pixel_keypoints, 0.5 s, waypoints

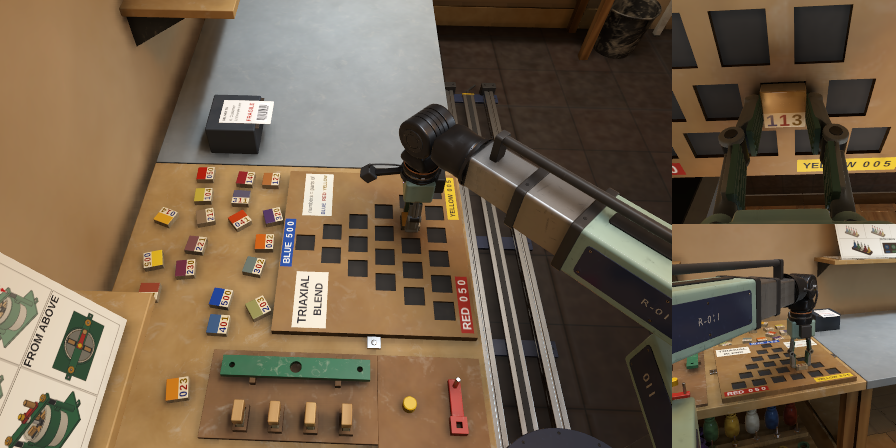R 150 -14 1024, 0 60 80, 4 -80 60, 35. Base. Camera 842, 0 -60 -80

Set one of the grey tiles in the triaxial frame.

R580430504574511500572470508 B500500500
